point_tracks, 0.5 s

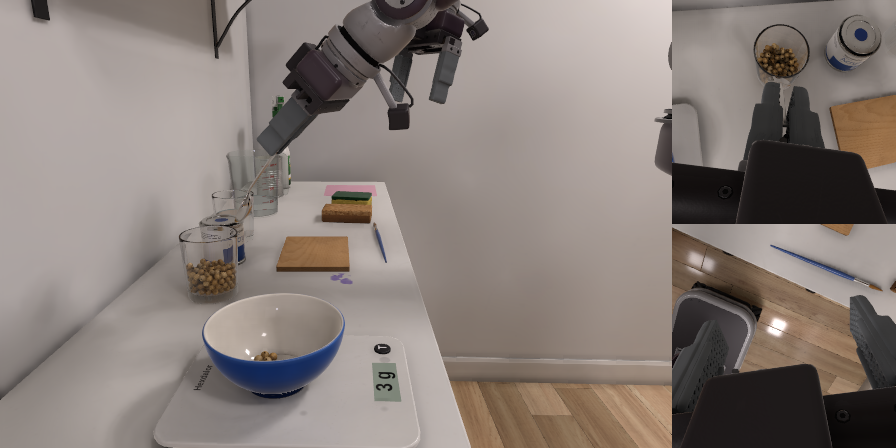R 133 -215 757, -22 96 15, -53 -24 81, 94. L -77 -104 568, -68 60 43, 33 -27 90, 8. Camera 285, 0 -96 -28
0: (433.4, 18.6, 0.740)
1: (439.8, 93.6, 0.711)
2: (393.6, 92.7, 0.804)
10: (338.8, 67.3, 0.516)
11: (278.4, 138.2, 0.581)
12: (268.0, 140.6, 0.555)

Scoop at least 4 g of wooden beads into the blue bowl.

0: (433.0, 18.8, 0.740)
1: (439.3, 93.8, 0.711)
2: (393.2, 92.9, 0.804)
10: (296.5, 114.5, 0.548)
11: (244.8, 180.3, 0.608)
12: (236.8, 183.2, 0.590)
